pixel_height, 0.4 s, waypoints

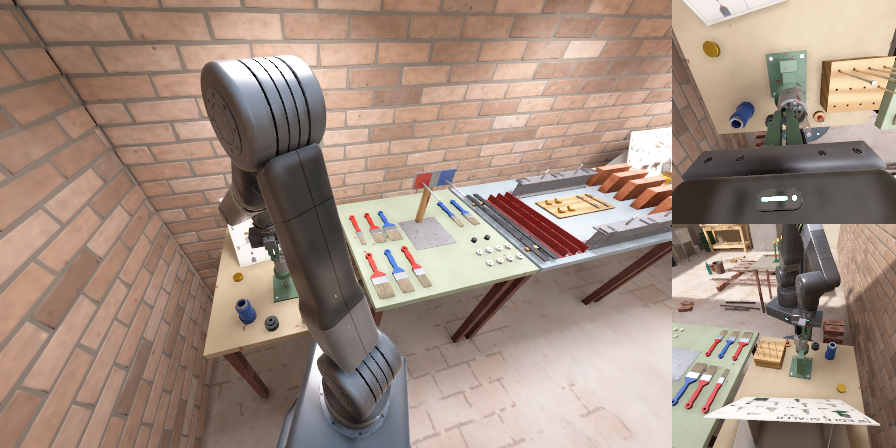R -199 564 483, 0 100 -1, 97 0 24, 5. Base. Camera 768, 0 66 75, 100 0 0

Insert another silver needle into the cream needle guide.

R274255205500500500513 B500500500
